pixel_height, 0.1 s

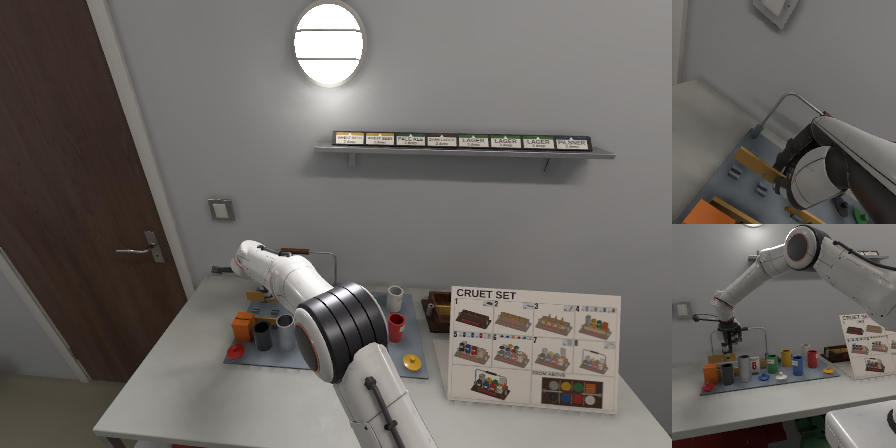R -214 683 734, 1 100 6, 10 -6 99, 0, tips 21 55 176, 33 76 178, 8 76 177, -14 61 79, -31 59 72. Base. Camera 784, 0 49 87, 100 0 0

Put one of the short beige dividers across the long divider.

R278287125499507500501t502518494i498490496m499492496r500500500l501500500 B500500500
